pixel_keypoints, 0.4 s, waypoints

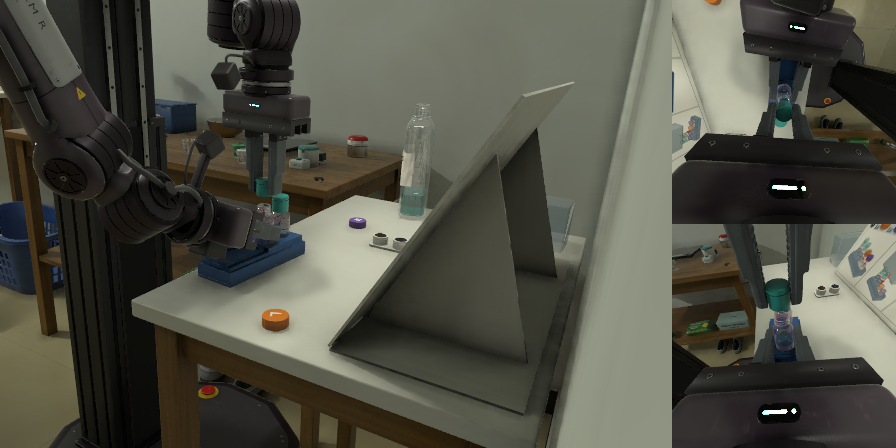R -103 8 735, 49 13 86, 83 21 -51, 26. L -96 -55 719, -5 95 32, -86 -20 46, 22. Base. Camera 289, 5 -95 -31

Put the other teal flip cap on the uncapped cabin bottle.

R365489500421505491432511509 L429314502422446494434449508 B500500500
